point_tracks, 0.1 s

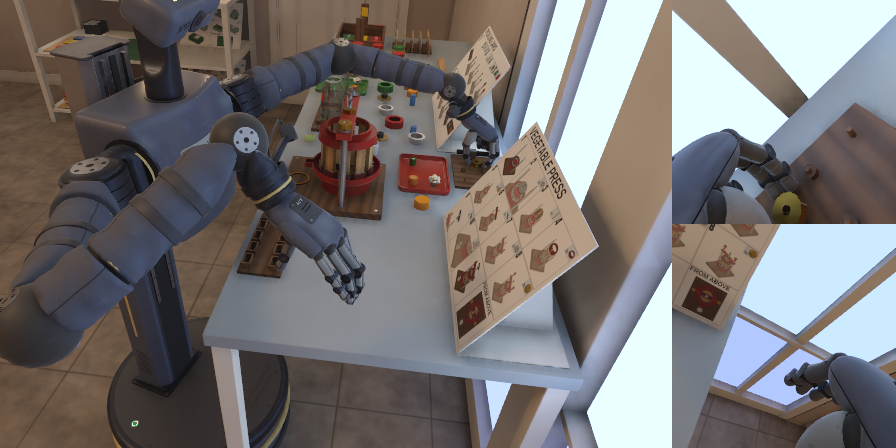R -26 73 724, -4 81 59, 93 25 -28, 96, tips 15 -12 123, 21 106 124, 4 106 125, -13 107 122, -28 104 102. L 393 -174 1396, -4 81 59, -96 -20 21, 29, tips 15 -24 124, 23 -69 125, 6 -69 126, -10 -40 66, -21 -39 60. Base. Camera 689, 4 -81 -59
0: (318.5, 204.3, 0.654)
1: (280.8, 262.4, 0.740)
2: (354.5, 284.3, 0.708)
3: (0.015, -0.012, 0.123)
4: (0.021, 0.106, 0.124)
5: (0.004, 0.106, 0.125)
6: (-0.013, 0.107, 0.122)
7: (-0.028, 0.104, 0.102)
10: (484.9, 120.6, 1.325)
11: (466.8, 159.1, 1.401)
12: (484.8, 162.1, 1.390)
13: (0.015, -0.024, 0.124)
14: (0.023, -0.069, 0.125)
15: (0.006, -0.069, 0.126)
16: (-0.010, -0.040, 0.066)
17: (-0.021, -0.039, 0.060)
base: (0.000, 0.000, 0.000)

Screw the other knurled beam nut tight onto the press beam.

0: (318.3, 204.3, 0.653)
1: (280.6, 262.3, 0.740)
2: (354.3, 284.3, 0.708)
10: (484.9, 120.6, 1.325)
11: (468.4, 159.3, 1.400)
12: (483.2, 161.8, 1.391)
13: (0.015, -0.029, 0.124)
14: (0.023, -0.064, 0.125)
15: (0.006, -0.063, 0.126)
16: (-0.010, -0.041, 0.065)
